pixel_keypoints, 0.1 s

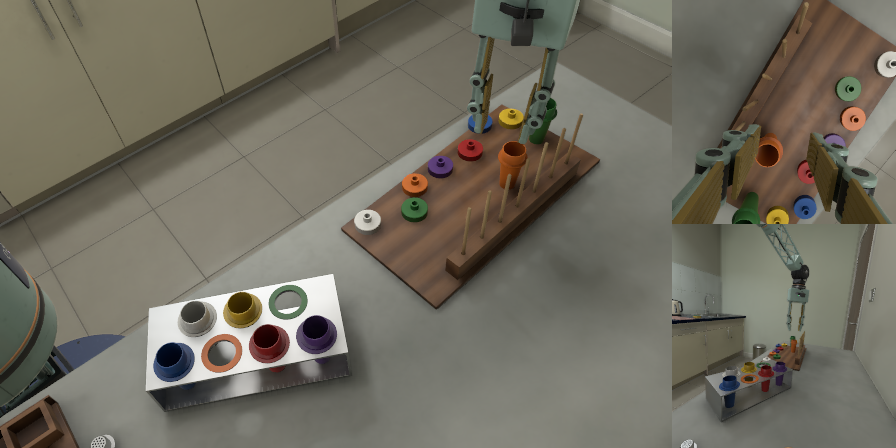R 258 -159 900, 7 62 78, -90 -29 31, 55. Base. Camera 1633, -9 -61 -79

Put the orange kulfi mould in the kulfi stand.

R693252548704352544657337543
